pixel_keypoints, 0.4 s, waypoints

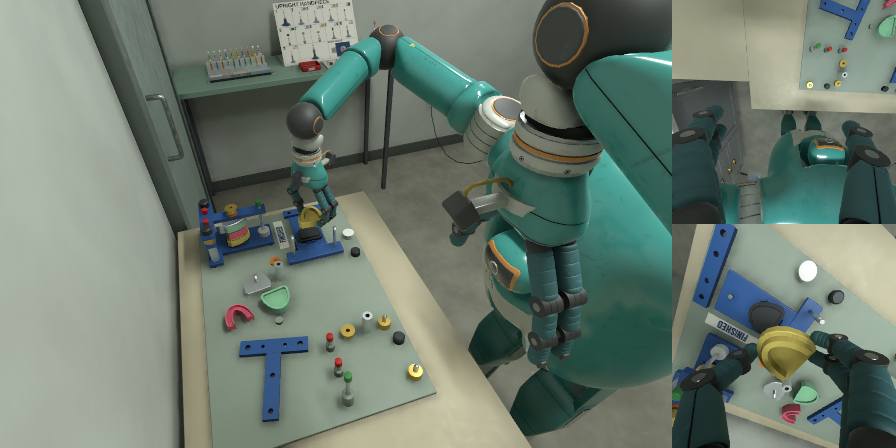R -56 -26 913, 2 75 66, 80 38 -47, 54, tips 0 -36 145, 12 37 146, -12 34 147. L 162 59 383, 2 75 66, -30 -63 72, 126, tips 0 75 145, 12 -74 147, -12 -74 147. Base. Camera 707, -2 -75 -66

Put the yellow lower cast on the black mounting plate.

R469438570463490558482502571t500521495i500482497m500484497 L701441499 B500500500
